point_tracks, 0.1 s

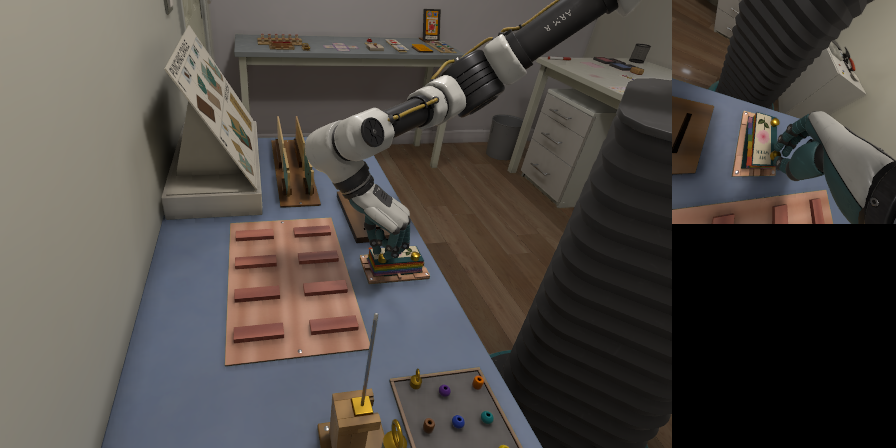R 88 47 790, -6 83 56, 97 18 -17, 5, tips 15 37 125, 24 57 125, 6 57 125, -10 40 66, -21 39 59. Base. Camera 1310, 5 -82 -57
0: (390.2, 192.5, 0.724)
1: (375.5, 246.8, 0.793)
2: (388.6, 249.2, 0.788)
3: (0.015, 0.037, 0.125)
4: (0.024, 0.057, 0.125)
5: (0.006, 0.057, 0.125)
6: (-0.010, 0.040, 0.066)
7: (-0.021, 0.039, 0.059)
base: (0.000, 0.000, 0.000)

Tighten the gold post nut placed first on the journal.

0: (390.4, 193.4, 0.722)
1: (375.6, 247.6, 0.791)
2: (388.8, 248.8, 0.790)
3: (0.015, 0.037, 0.124)
5: (0.006, 0.056, 0.125)
6: (-0.010, 0.040, 0.067)
